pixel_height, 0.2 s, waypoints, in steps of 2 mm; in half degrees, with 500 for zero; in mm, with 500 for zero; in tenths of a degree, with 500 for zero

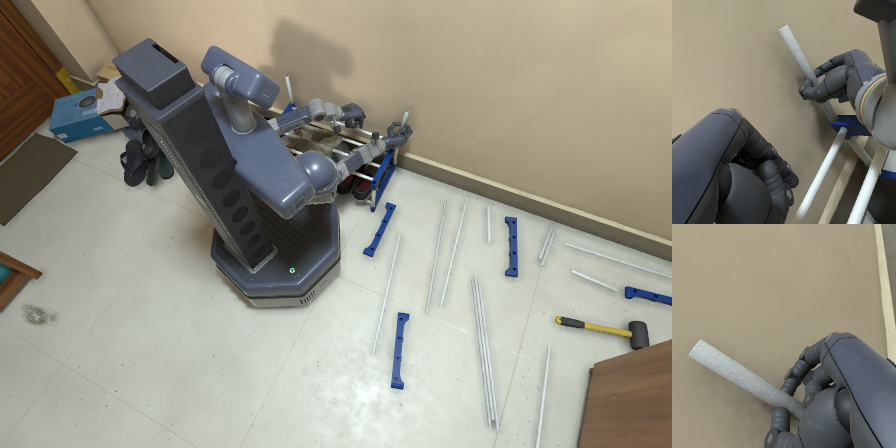R 221 1272 1169, 35 -6 93, 93 16 -34, 3, tips 18 33 106, 19 57 108, 6 45 62, -10 43 56, -22 42 51. L 37 1266 1159, 31 94 13, -87 34 -37, 0, tips 21 -44 80, 17 -48 125, 7 -43 74, -10 -40 66, -22 -38 60. Base. Camera 1586, -5 88 48, 100 5 0

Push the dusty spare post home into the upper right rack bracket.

R401122157494500493497t501515490i504479485m500500500r500499500l500500500 L359125160t501500500i500501500m500500500r500500500l500500501 B500500500
